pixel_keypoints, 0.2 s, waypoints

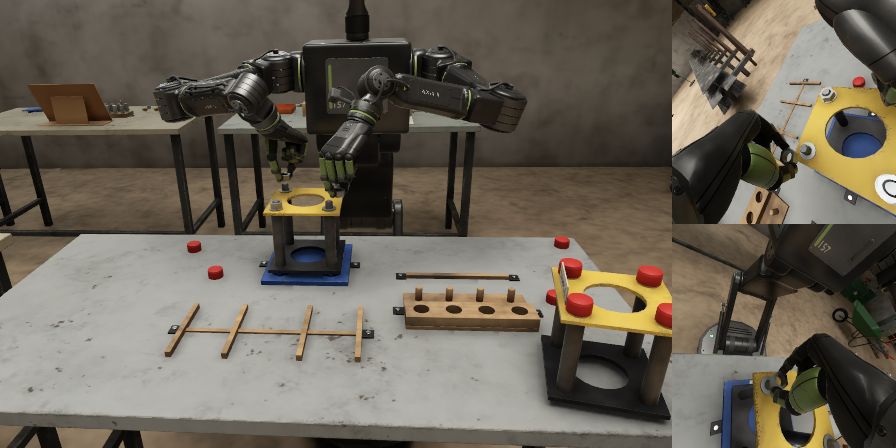R -116 -115 1185, 3 92 39, 60 -33 73, 9, tips 15 29 124, 16 63 125, 7 45 63, -10 43 56, -22 41 51. L 5 -72 1063, 3 92 39, 68 -30 66, 9, tips 15 -29 124, 16 -63 126, 7 -45 63, -10 -42 56, -22 -41 51. Base. Camera 1359, -3 -92 -39

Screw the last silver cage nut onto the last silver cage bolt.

R445346500445425503452422497t502516495i502485495m500500500r500499500l501499500 L489363508494447505488450511t502482495i502518494m500500500r500500500l500500500 B500500500
